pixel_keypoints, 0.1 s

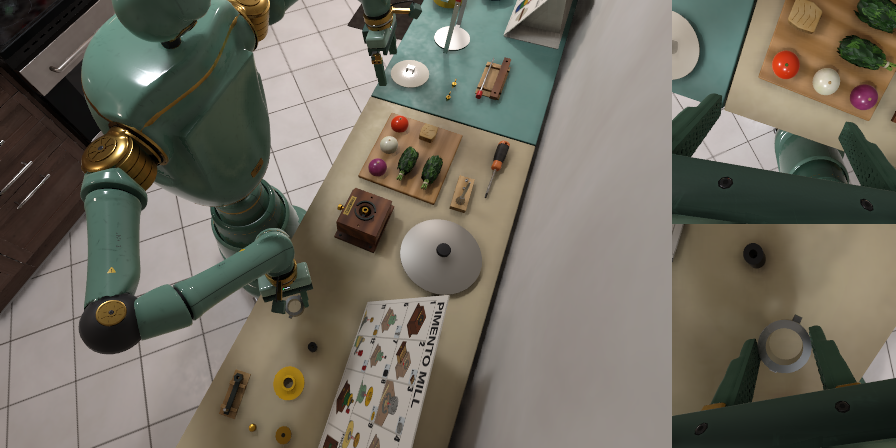R -101 194 878, 11 69 72, -96 26 -10, 46. L 139 -426 981, 27 47 84, -29 87 -40, 110. Base. Camera 940, -5 -43 -90

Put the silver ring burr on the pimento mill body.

R458544493480578501460597495 L543200500 B500500500
